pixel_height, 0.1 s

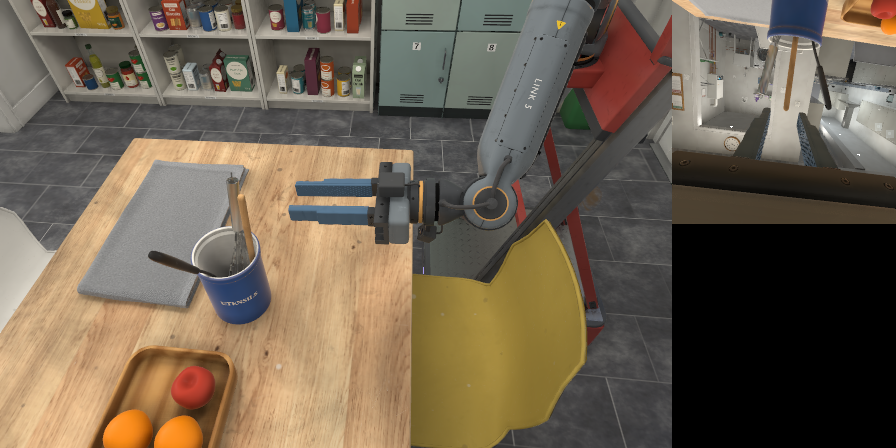R -74 479 480, -99 7 13, -13 -1 -99, 42. Camera 779, -3 74 67, 100 4 0

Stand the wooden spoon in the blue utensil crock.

done
